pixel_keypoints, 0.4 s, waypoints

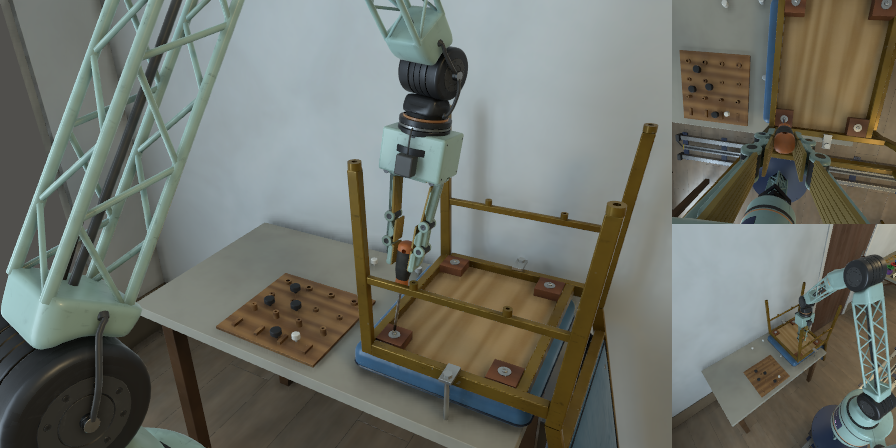R 130 56 1031, -9 91 41, 82 30 -49, 31. Base. Camera 803, -6 -89 -44

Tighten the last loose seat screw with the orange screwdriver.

R577456497565544485575545511 B500500500
